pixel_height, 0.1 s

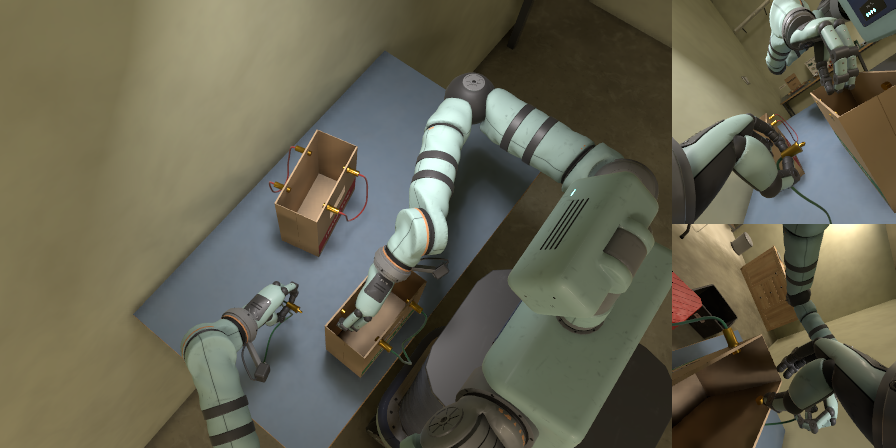R 34 1099 300, -39 92 -1, -46 -21 -86, 32, tips 13 17 105, 18 62 106, 3 62 105. L -78 1132 327, 38 90 22, -42 38 -83, 1, tips 15 -29 90, 17 -47 91, 5 -38 53. Base. Camera 1310, 0 92 39, 100 0 0

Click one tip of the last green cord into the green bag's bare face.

R353312211500500500501t500500500i500500500m500500500 L311302190499518500499t503484491i502516488m500500500 B500500500
